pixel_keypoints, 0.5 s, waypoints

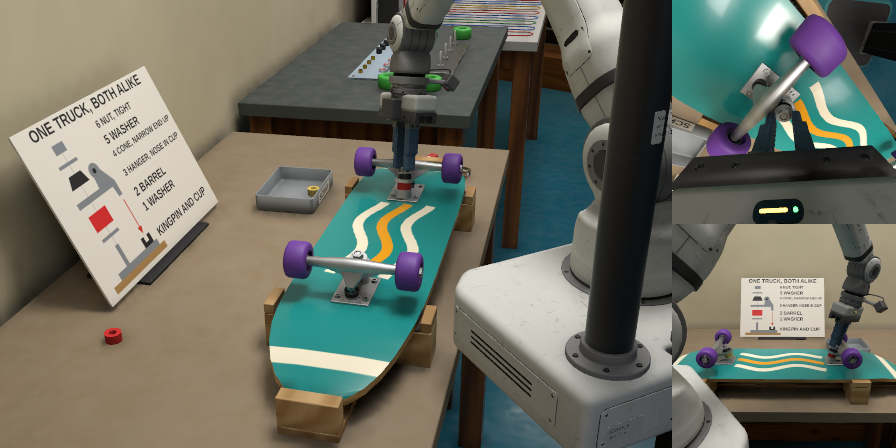R 121 -109 1470, -5 98 19, 52 19 -83, 20. Base. Camera 1489, -3 -90 -43

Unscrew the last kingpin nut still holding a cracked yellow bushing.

R566281467554384469574387471 B500500500
